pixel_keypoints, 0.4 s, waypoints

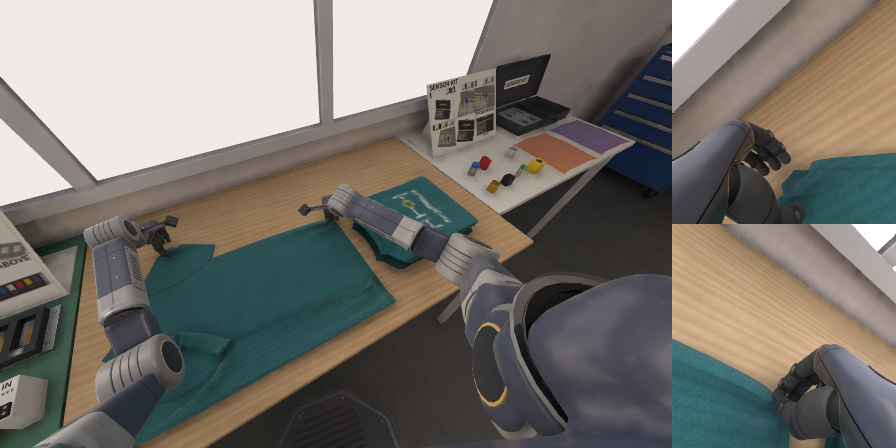R -22 -12 847, -1 62 78, -23 -76 60, 0, tips 15 50 119, 20 58 126, 3 55 124, -12 50 122, -28 52 109. L -521 70 753, -2 63 78, 47 69 -55, 44, tips 15 -17 124, 21 -76 125, 4 -76 125, -13 -77 122, -28 -79 110. Base. Camera 1454, 0 -65 -76

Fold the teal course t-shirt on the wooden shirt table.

R492456500t505523486i499478490m501491496r500500500l500500500 L310505516333553511332527517t500500500i500500500m500500500r500500500l500500500 B500500500
